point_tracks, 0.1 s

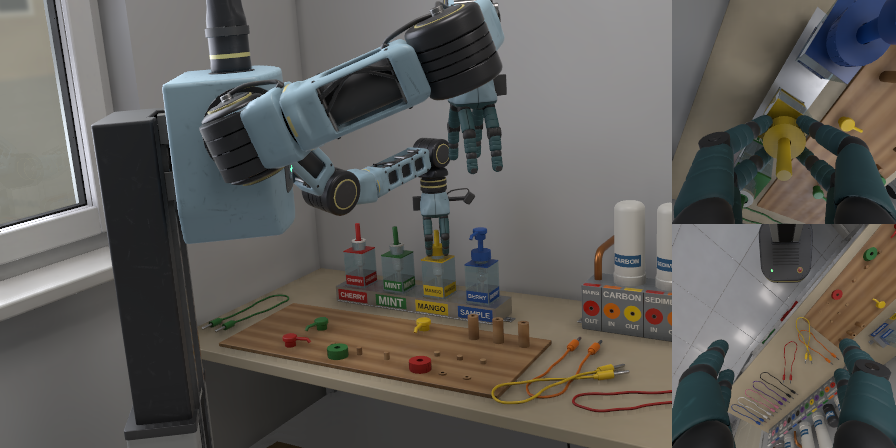R 214 -103 1298, 8 97 23, -8 -23 97, 112, tips 19 -66 131, 19 66 131, -19 66 131, -19 -66 131. L 232 54 1931, 8 97 24, -7 24 -97, 23, tips 19 20 130, 19 -20 131, -19 -18 130, -19 19 130. Base. Camera 1482, -8 -97 -24
0: (469.8, 77.8, 1.270)
1: (484.1, 162.9, 1.234)
2: (463.6, 150.0, 1.362)
3: (0.019, -0.066, 0.131)
4: (0.019, 0.066, 0.131)
5: (-0.019, 0.066, 0.131)
6: (-0.019, -0.066, 0.131)
10: (433.2, 195.7, 1.903)
11: (436.4, 249.2, 1.910)
12: (435.5, 244.1, 1.952)
13: (0.019, 0.020, 0.130)
14: (0.019, -0.020, 0.131)
15: (-0.019, -0.018, 0.130)
16: (-0.019, 0.019, 0.130)
base: (0.000, 0.000, 0.000)

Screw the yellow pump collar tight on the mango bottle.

0: (469.9, 77.8, 1.270)
1: (484.1, 162.9, 1.234)
2: (463.6, 150.0, 1.362)
10: (432.6, 195.8, 1.904)
11: (432.2, 248.3, 1.921)
12: (439.1, 245.2, 1.942)
13: (0.019, 0.011, 0.128)
14: (0.019, -0.005, 0.126)
15: (-0.019, -0.005, 0.126)
16: (-0.019, 0.005, 0.125)
